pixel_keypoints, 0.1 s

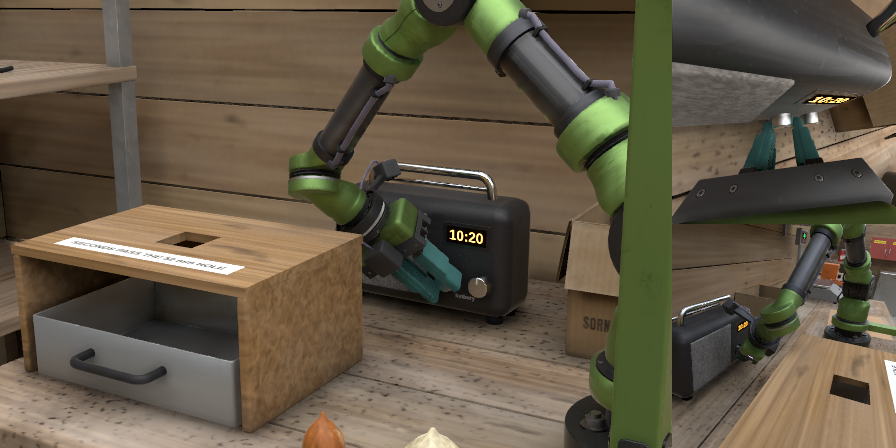R 131 75 1220, 72 59 37, 67 -45 -59, 26. Camera 431, -2 -97 -25

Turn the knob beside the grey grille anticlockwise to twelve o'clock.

R535504501586601504619573499
